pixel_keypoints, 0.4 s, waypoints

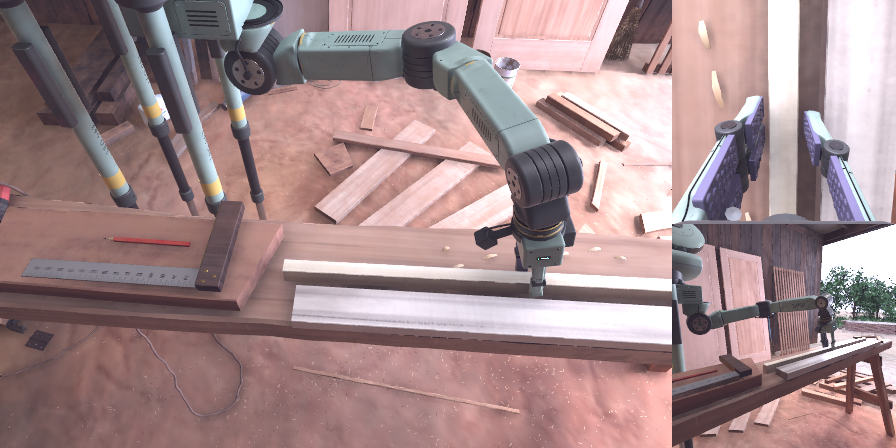R 327 87 701, 30 60 74, -6 79 -61, 34. Camera 646, 0 -62 -79

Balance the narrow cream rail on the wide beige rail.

R698519514691561511698602512
